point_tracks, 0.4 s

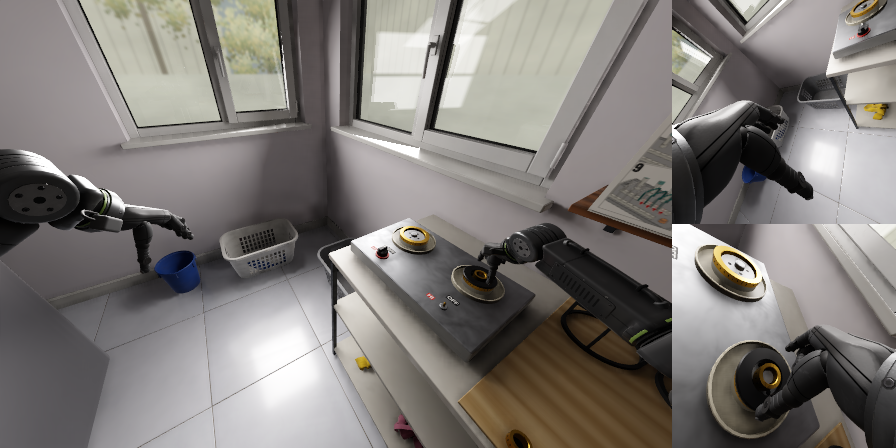R 427 129 643, 0 83 56, 23 -55 80, 57, tips 13 -9 104, 13 86 105, 5 36 63, -8 34 55, -18 32 50. L -327 51 436, 0 83 56, -23 54 -81, 81, tips 13 10 103, 18 -89 104, 3 -90 105, -11 -90 102, -24 -88 86. Base. Camera 1373, 0 -83 -56
0: (501.1, 234.6, 0.576)
1: (487.7, 277.9, 0.612)
2: (479.7, 258.9, 0.674)
3: (0.013, -0.009, 0.104)
4: (0.013, 0.086, 0.105)
5: (0.005, 0.036, 0.063)
6: (-0.008, 0.034, 0.055)
7: (-0.018, 0.032, 0.050)
10: (136.7, 193.4, 0.369)
11: (143.5, 267.1, 0.396)
12: (187.1, 233.9, 0.477)
13: (0.013, 0.010, 0.103)
14: (0.018, -0.089, 0.104)
15: (0.003, -0.090, 0.105)
16: (-0.011, -0.090, 0.102)
17: (-0.024, -0.088, 0.086)
base: (0.000, 0.000, 0.000)

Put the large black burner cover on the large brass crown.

0: (533.5, 247.5, 0.555)
1: (513.3, 287.1, 0.604)
2: (510.6, 274.5, 0.642)
3: (0.013, 0.010, 0.104)
4: (0.013, 0.068, 0.105)
7: (-0.017, 0.033, 0.049)
